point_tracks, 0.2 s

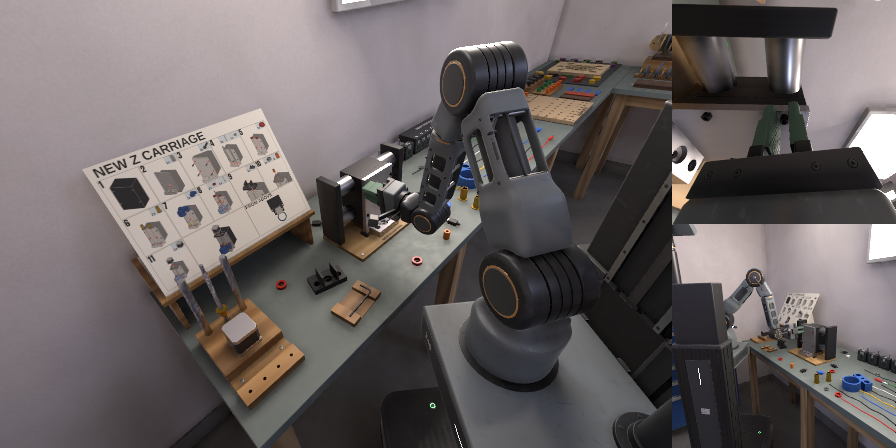R 94 -92 874, -70 -38 60, -22 -68 -70, 14. Base. Camera 637, -8 -79 -61
0: (405.8, 204.8, 0.802)
1: (370.1, 194.3, 0.886)
2: (368.3, 184.8, 0.862)
base: (0.000, 0.000, 0.000)

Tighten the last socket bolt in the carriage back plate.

0: (406.0, 204.7, 0.803)
1: (371.9, 192.0, 0.888)
2: (366.5, 187.2, 0.861)
